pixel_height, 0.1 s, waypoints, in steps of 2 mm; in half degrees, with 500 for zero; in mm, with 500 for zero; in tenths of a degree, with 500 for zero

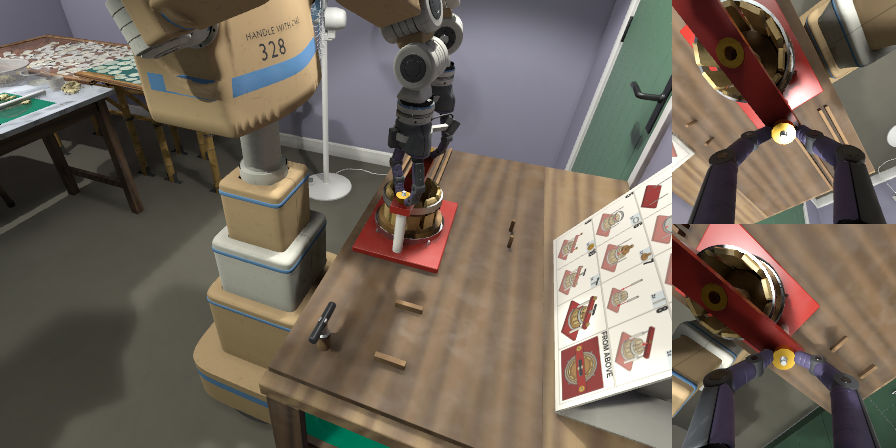R 127 409 626, 0 100 0, 29 0 -96, 21, tips 0 -20 146, 0 18 146. L 204 409 811, 0 100 0, -60 0 80, 24, tips 0 21 146, 0 -20 147. Base. Camera 1394, 0 61 79, 100 0 0

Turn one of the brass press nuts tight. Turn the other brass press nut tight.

R404193493500556500485t500518492i500475489 L426147493500556500482t500483493i500526488 B500500499
